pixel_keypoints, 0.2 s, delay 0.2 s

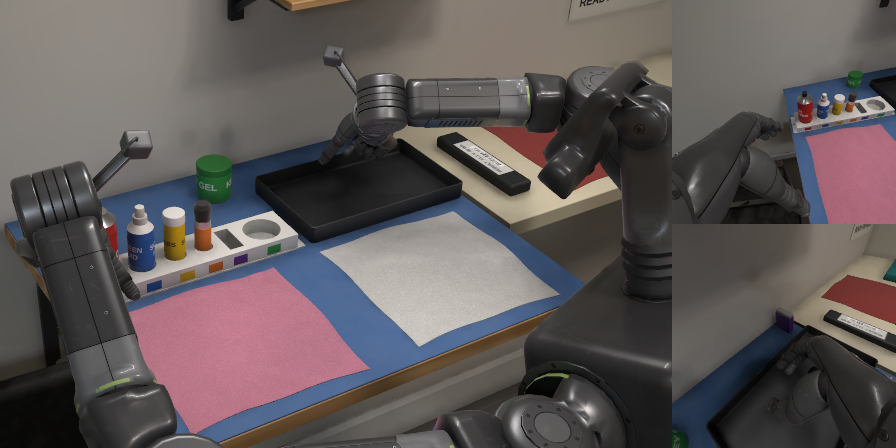R 1 -114 1691, -57 51 64, 55 -35 76, 41, tips 15 18 124, 24 75 125, 6 75 125, -10 40 66, -22 39 59. L -262 47 1194, 28 60 75, 69 41 -60, 96, tips 15 12 123, 21 -106 124, 4 -106 125, -13 -107 122, -28 -104 102. Base. Camera 880, 5 -85 -53

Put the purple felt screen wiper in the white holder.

R572289536521355543545346537t500500500i500500500m500499500r500500500l500500499 L214462500 B500500500
